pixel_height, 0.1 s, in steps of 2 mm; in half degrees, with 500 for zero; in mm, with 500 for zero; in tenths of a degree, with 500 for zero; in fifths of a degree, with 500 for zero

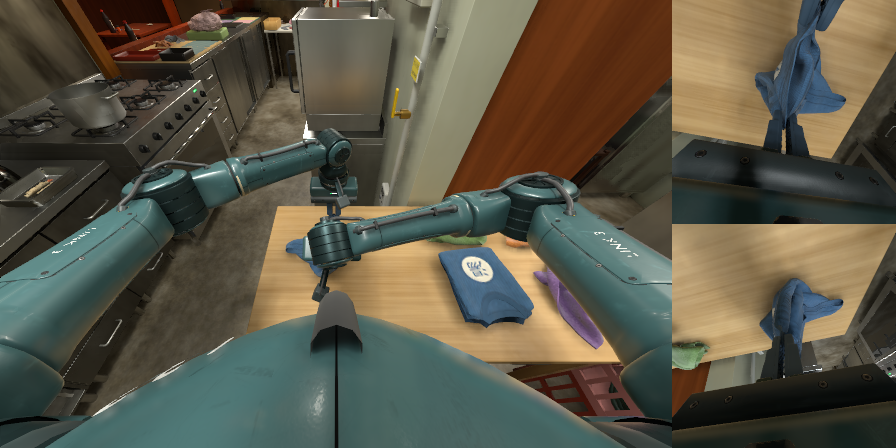R -7 450 308, 1 85 53, -100 0 1, 4. L -5 452 422, 0 100 1, -100 0 0, 7. Base. Head 0 49. Camera 1416, 0 75 66, 100 0 0

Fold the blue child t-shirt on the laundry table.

R332250483500500500497 L334216482500500500498 B500486500
